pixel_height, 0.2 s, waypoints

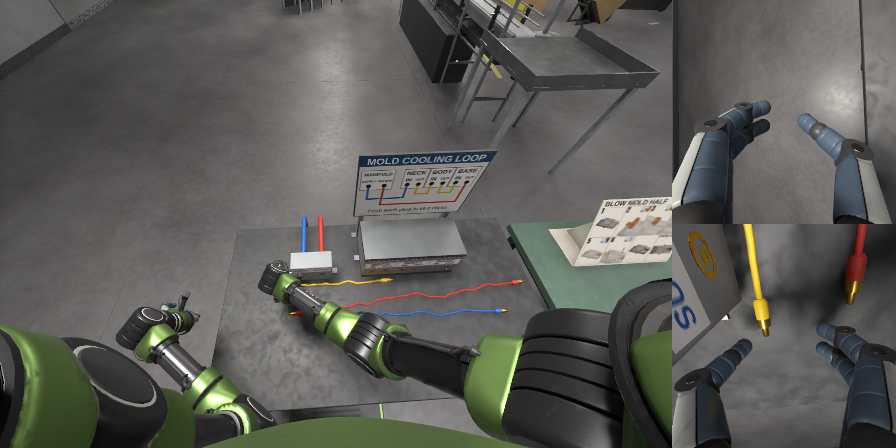R -208 924 338, -8 99 -6, 7 -5 -100, 71, tips 0 -45 145, 12 43 146, -12 43 146. L -516 837 226, -49 75 45, 82 57 -6, 30, tips 0 24 145, 12 -23 147, -12 -23 147. Base. Camera 977, 0 82 57, 100 0 0

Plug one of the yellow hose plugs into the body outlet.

R282287048500501500501t500500500i500500500m500500500 L179310140500500500501t500500500i500500500m500500500 B500500500
